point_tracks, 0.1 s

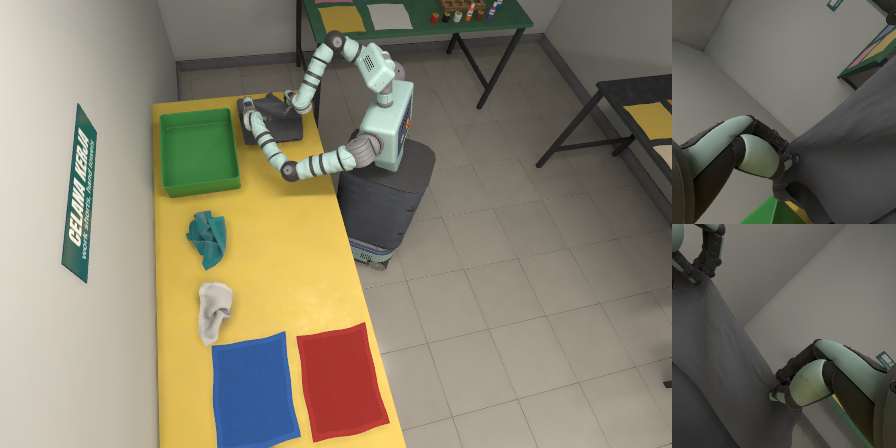R -238 -588 1923, -23 17 96, -36 -93 8, 0, tips 11 27 105, 18 39 104, 3 40 106. L -417 -558 1885, -28 -8 96, 22 96 15, 0, tips 20 -37 102, 17 -50 106, 4 -43 105. Base. Camera 1532, 9 -49 -87
0: (289.0, 89.5, 1.809)
1: (286.7, 103.6, 1.923)
2: (285.2, 99.8, 1.924)
3: (0.011, 0.027, 0.105)
4: (0.018, 0.039, 0.104)
5: (0.003, 0.040, 0.106)
10: (248.9, 100.0, 1.770)
11: (247.7, 107.6, 1.887)
12: (246.6, 103.3, 1.884)
13: (0.020, -0.037, 0.102)
14: (0.017, -0.050, 0.106)
15: (0.004, -0.043, 0.105)
base: (0.000, 0.000, 0.000)

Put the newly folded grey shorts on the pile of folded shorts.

0: (289.7, 93.8, 1.813)
1: (287.4, 107.7, 1.927)
2: (285.8, 103.9, 1.929)
3: (0.020, 0.071, 0.077)
4: (0.013, 0.013, 0.086)
5: (0.006, 0.023, 0.095)
10: (249.8, 104.6, 1.774)
11: (248.5, 111.9, 1.891)
12: (247.4, 107.6, 1.888)
13: (0.019, -0.070, 0.079)
14: (0.015, -0.018, 0.088)
15: (0.004, -0.031, 0.097)
